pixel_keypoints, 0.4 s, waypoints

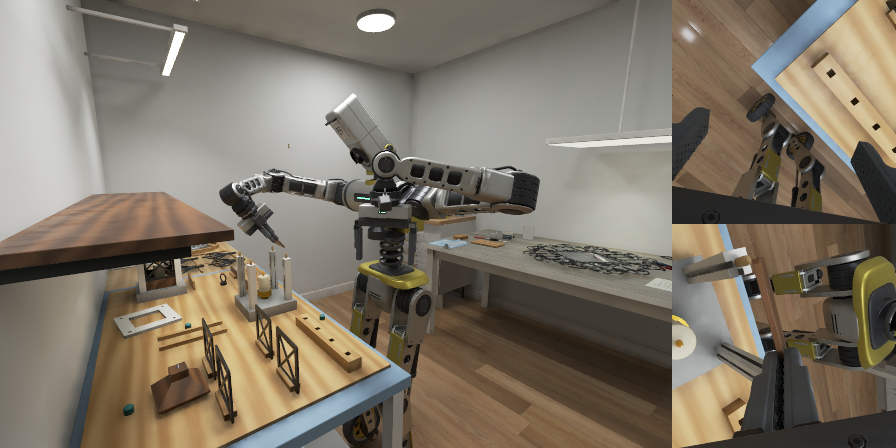R -219 50 1068, 54 70 47, 64 -70 31, 3. L 112 76 702, 2 99 17, -92 -5 38, 110. Base. Camera 486, -1 -99 -17

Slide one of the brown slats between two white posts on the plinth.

R414489496436527498438523495 L548470500 B500500500
